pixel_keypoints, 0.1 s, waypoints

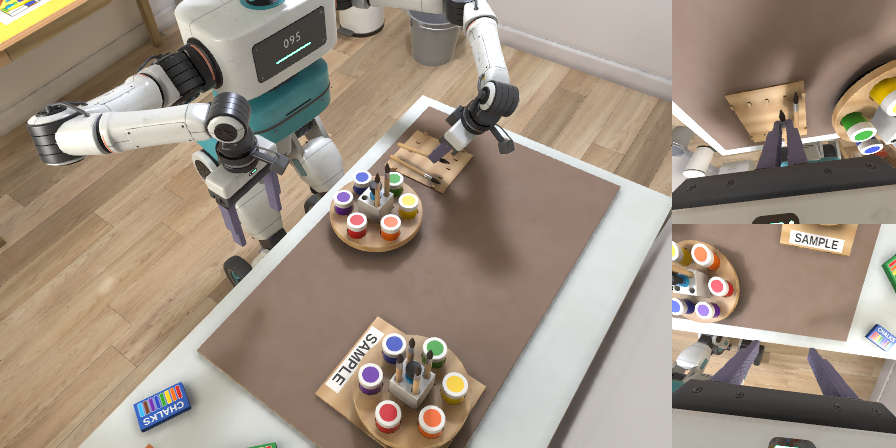R -149 -5 1068, 6 61 79, -61 65 -46, 90. L 236 -163 1322, -31 31 90, -64 63 -44, 9. Base. Camera 1790, -6 -61 -79

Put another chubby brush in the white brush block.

R410431500440467500402523500 L604337478585388480590380477 B500500500
